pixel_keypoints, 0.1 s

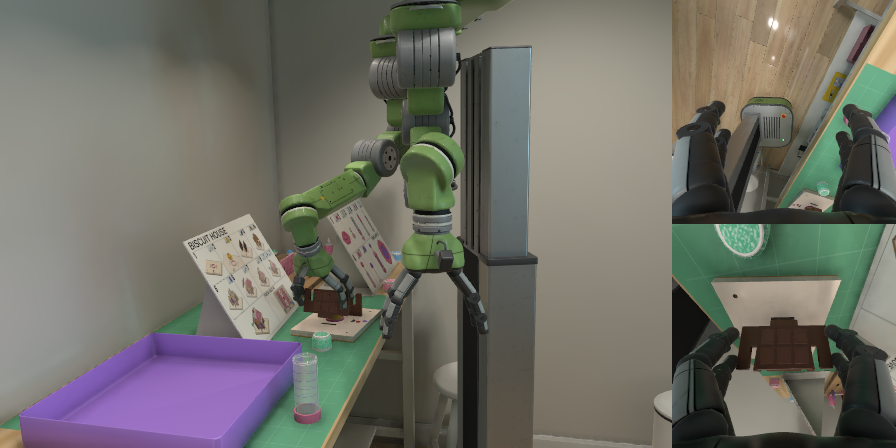R -31 180 1408, 20 81 56, -93 -3 38, 97, tips 19 -58 148, 18 54 149, -18 66 147, -18 -66 147. L 152 158 901, 3 99 17, -100 4 -4, 126, tips 18 74 147, 18 -74 147, -18 -74 147, -18 74 147. Base. Camera 496, -3 -99 -16

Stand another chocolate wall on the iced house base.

R475553500509611499464606501i500500500m500489502r500511502 L595537500549652500641645500 B500500500
